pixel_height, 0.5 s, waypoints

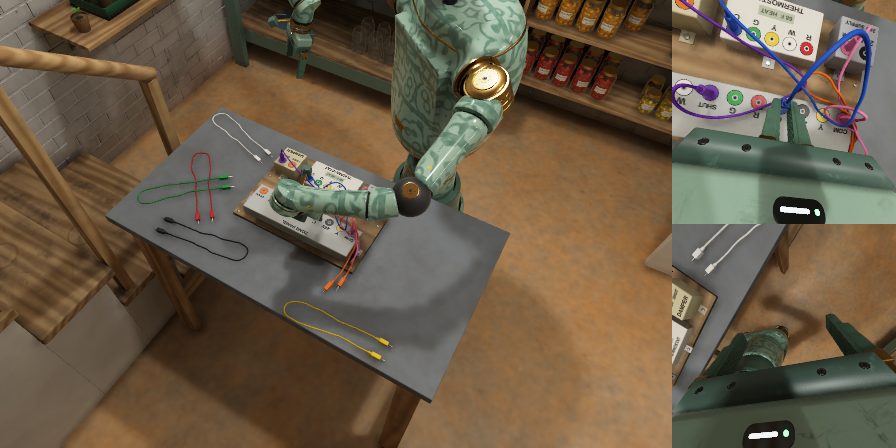R -130 997 1347, -20 98 -6, -32 -1 95, 110. L -52 1101 840, 28 83 48, 86 0 -51, 11. Base. Camera 1195, 0 81 58, 100 0 0

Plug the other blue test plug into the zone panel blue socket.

R294062198 L315211080501500499489 B500500500
